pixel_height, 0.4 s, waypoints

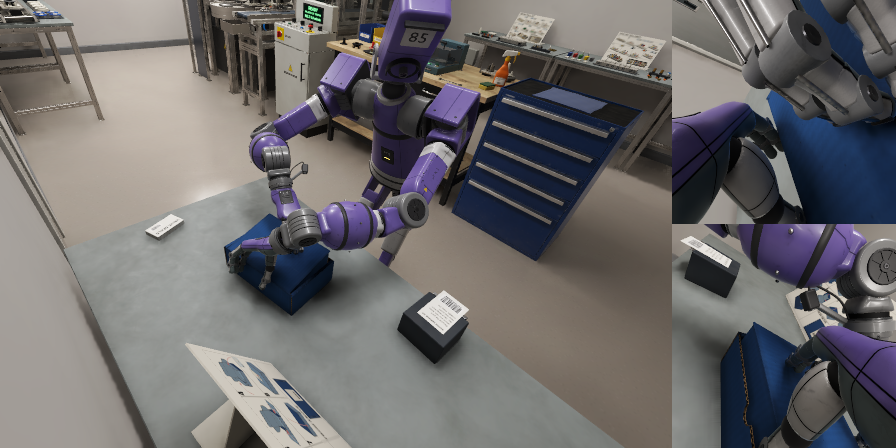R -57 635 698, 7 98 -18, 35 -19 -92, 96, tips 17 -10 124, 19 104 125, 4 105 125, -13 102 122. L -154 668 578, -28 90 -34, 80 2 -60, 68, tips 15 -5 124, 21 -88 125, 4 -88 125, -12 -88 122. Base. Camera 739, 6 63 77, 100 -10 0

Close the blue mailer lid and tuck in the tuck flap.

R296237087503502502500t498497499i502503499m500501500r500505500 L250275072500498500501t500500500i501500499m500500500r500500500 B500500500
